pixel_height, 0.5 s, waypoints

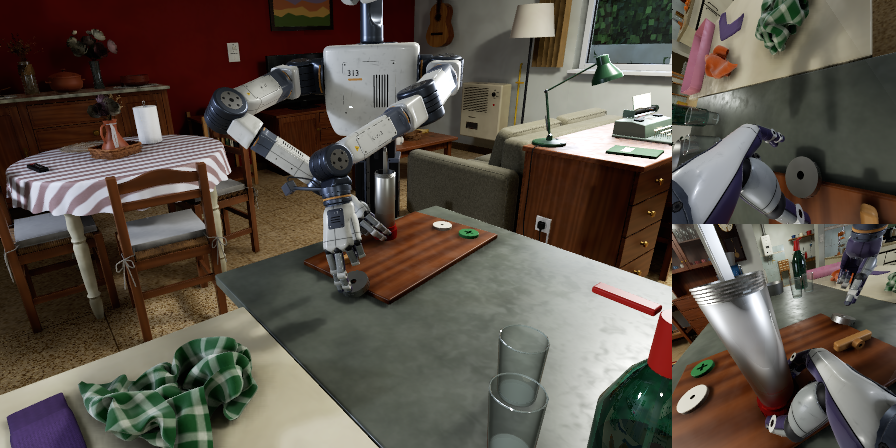R 109 484 1147, 74 67 5, 7 0 -100, 57, tips 15 11 124, 24 83 125, 6 82 126, -10 43 56, -22 41 51. L 6 448 864, 28 92 26, 14 -31 94, 96, tips 15 12 123, 23 -105 124, 6 -106 125, -10 -40 66, -22 -39 59. Base. Camera 519, -1 37 93, 100 4 0

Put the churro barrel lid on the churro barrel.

R382228035500500500485t504544487i498477496m500478495r500500500l501500501 L350275043500500500483t500488502i500512501m500511500r500500500l500500500
